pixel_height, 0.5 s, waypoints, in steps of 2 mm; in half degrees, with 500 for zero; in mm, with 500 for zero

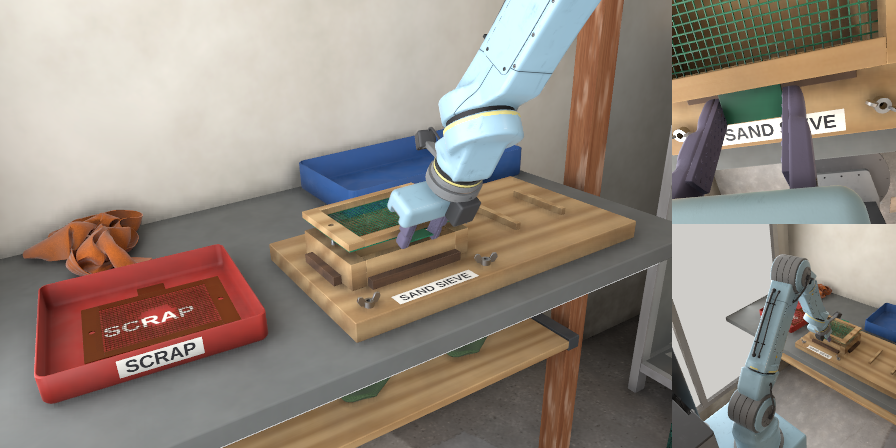R 108 336 727, -23 88 42, 88 0 48, 39. Camera 1230, -3 40 92, 100 7 0

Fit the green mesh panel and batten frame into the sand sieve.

R430239439500500500491
